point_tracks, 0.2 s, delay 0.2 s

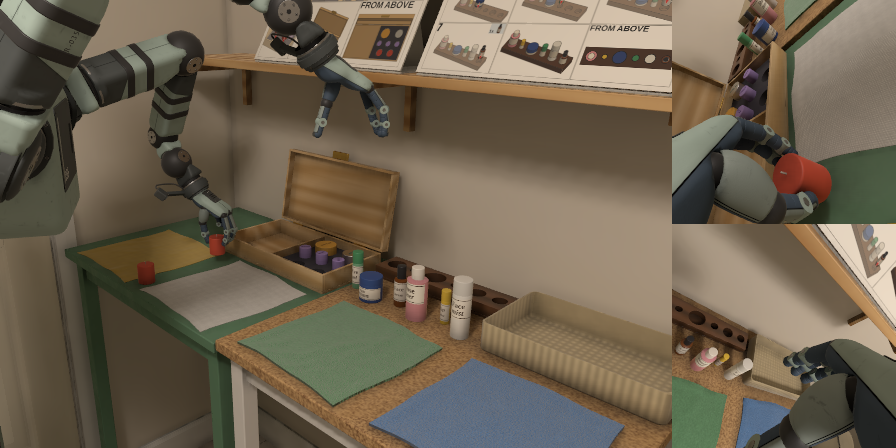R 20 -146 951, -1 95 31, 96 -7 26, 81, tips 13 -10 103, 18 89 104, 3 90 105, -11 90 102. L -278 37 1433, 0 95 32, -96 -8 25, 30, tips 13 -16 104, 20 -59 105, 5 -59 105, -8 -34 53. Base. Camera 1339, 1 -95 -32
0: (349.3, 49.1, 0.913)
1: (316.4, 130.4, 0.938)
2: (378.4, 128.2, 0.964)
3: (0.013, -0.010, 0.103)
4: (0.018, 0.089, 0.104)
5: (0.003, 0.090, 0.105)
6: (-0.011, 0.090, 0.102)
10: (213.1, 189.4, 1.395)
11: (206.7, 237.9, 1.439)
12: (226.3, 239.8, 1.427)
13: (0.013, -0.016, 0.104)
14: (0.020, -0.059, 0.105)
15: (0.005, -0.059, 0.105)
16: (-0.008, -0.034, 0.053)
base: (0.000, 0.000, 0.000)

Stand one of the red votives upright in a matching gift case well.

0: (349.3, 49.1, 0.912)
1: (316.4, 130.5, 0.937)
2: (378.5, 128.2, 0.963)
10: (240.4, 177.7, 1.356)
11: (236.0, 228.1, 1.398)
12: (250.2, 229.6, 1.389)
13: (0.014, -0.027, 0.102)
14: (0.019, -0.055, 0.105)
15: (0.005, -0.053, 0.104)
16: (-0.008, -0.034, 0.050)
